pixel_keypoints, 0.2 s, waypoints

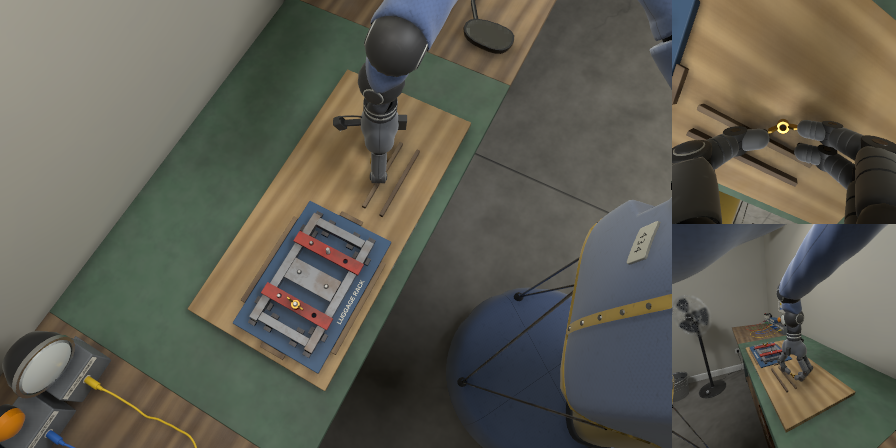R 89 -139 1084, 6 36 93, 4 -93 36, 31, tips 0 -29 159, 15 25 160, -15 24 160. Base. Camera 992, -5 -37 -93

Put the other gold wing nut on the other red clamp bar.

R542352495541412496541384494t500503499i500497499m500497499 B500500500
